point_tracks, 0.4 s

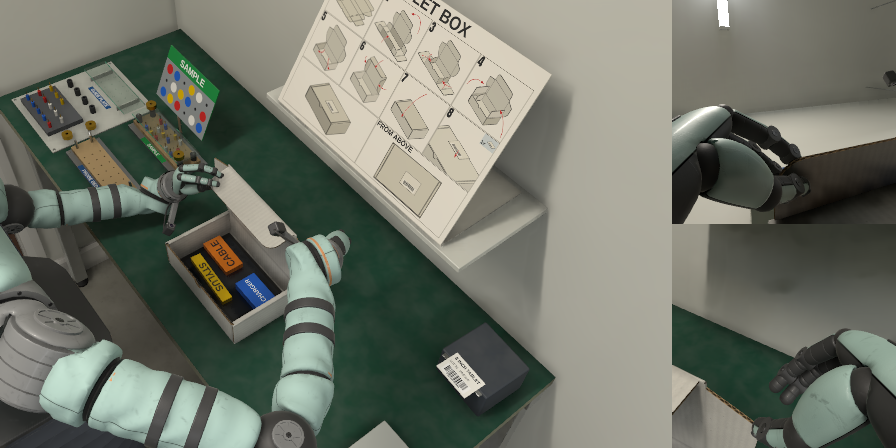R -31 50 1266, -37 25 89, 78 -44 45, 22, tips 13 22 104, 18 57 105, 4 57 105. L -228 -81 1384, 97 7 -25, 19 47 86, 0, tips 15 -35 105, 23 -47 105, 3 -46 106. Base. Camera 1216, 6 -65 -76
0: (343.9, 235.6, 1.159)
1: (307.9, 257.2, 1.256)
2: (327.0, 246.1, 1.275)
3: (0.013, 0.022, 0.104)
4: (0.018, 0.057, 0.105)
5: (0.004, 0.057, 0.105)
10: (159.4, 177.2, 1.415)
11: (217.8, 183.1, 1.393)
12: (214.3, 177.7, 1.376)
13: (0.015, -0.035, 0.105)
14: (0.023, -0.047, 0.105)
15: (0.003, -0.046, 0.106)
base: (0.000, 0.000, 0.000)

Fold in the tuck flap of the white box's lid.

0: (343.6, 235.8, 1.158)
1: (307.5, 257.4, 1.256)
2: (326.8, 246.2, 1.275)
10: (154.5, 166.4, 1.385)
11: (215.5, 181.2, 1.383)
12: (214.3, 172.6, 1.365)
13: (0.015, -0.031, 0.105)
14: (0.023, -0.049, 0.106)
15: (0.003, -0.049, 0.106)
base: (0.000, 0.000, -0.001)
